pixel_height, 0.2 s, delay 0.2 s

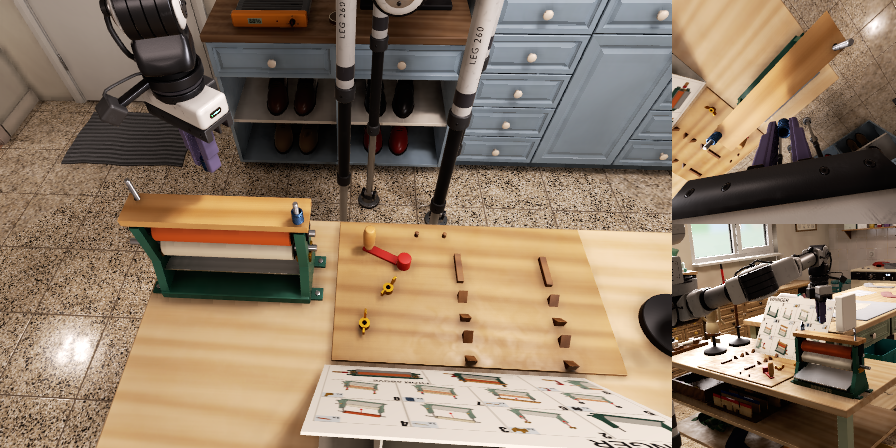R -200 431 444, 0 100 0, -83 0 56, 16. Base. Camera 707, -2 80 60, 100 2 0

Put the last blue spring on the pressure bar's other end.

R132158289501500500493 B500500500
